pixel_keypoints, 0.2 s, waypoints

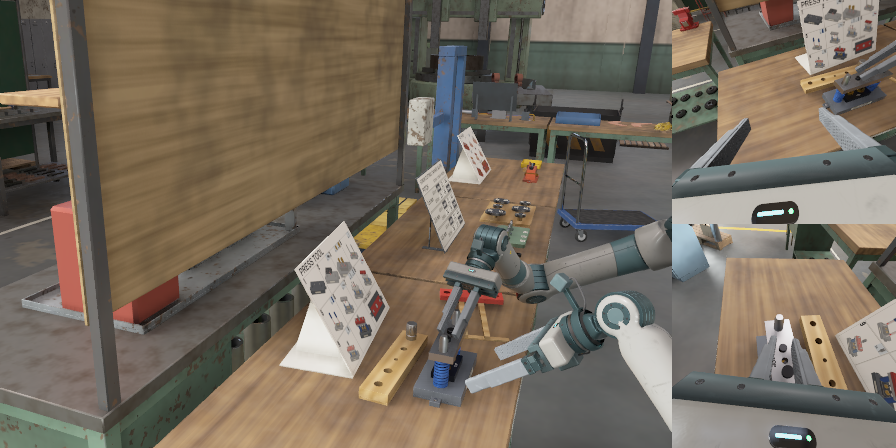R 266 248 1450, -47 80 -37, -79 -19 58, 28. L 275 257 1105, -65 46 60, 56 -24 79, 128. Base. Camera 798, 2 -96 -29

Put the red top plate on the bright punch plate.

R635567502624634503605626504 L709678500 B500500500
